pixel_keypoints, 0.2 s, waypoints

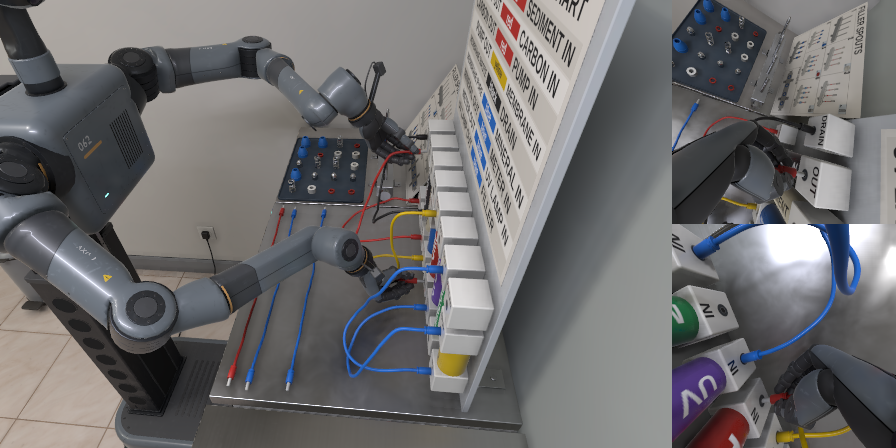R 160 126 924, 88 -7 46, -20 84 51, 5, tips 15 37 123, 24 58 125, 6 59 125, -13 52 121. L 176 -170 950, 85 52 -2, 9 -18 -98, 3, tips 15 -40 123, 25 -61 125, 6 -57 124, -13 -51 120. Base. Camera 791, -3 -74 -67

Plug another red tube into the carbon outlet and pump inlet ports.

R527594500574578502571588499t504514495i499490497m500496498r500500500 L534348500579387503578391496t504482493i499513495m500506497r500500500 B500500500
